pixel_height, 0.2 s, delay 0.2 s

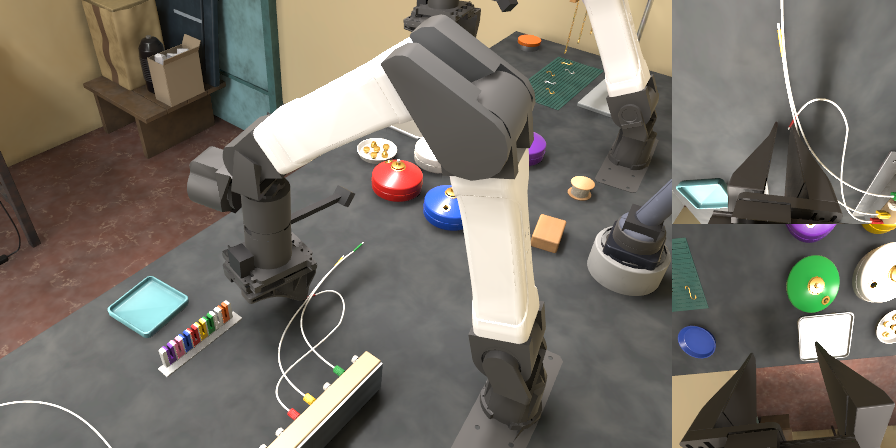R 238 506 1081, 5 100 -8, -57 -4 -82, 75. L -53 610 571, -3 100 -2, 60 1 -80, 17. Camera 625, 0 65 76, 100 0 0

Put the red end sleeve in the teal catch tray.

R461055119 L302287015500509502500
